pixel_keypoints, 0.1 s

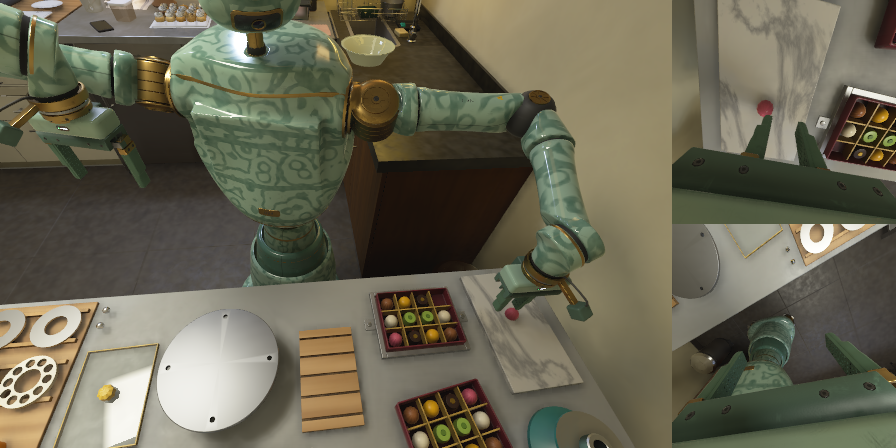R -397 -87 552, -4 66 75, -99 -14 7, 110. L 363 168 660, -5 66 75, -99 5 -11, 33. Base. Camera 659, 4 -66 -75

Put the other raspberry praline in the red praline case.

R234331499 L714573507671620506695617506 B500500500
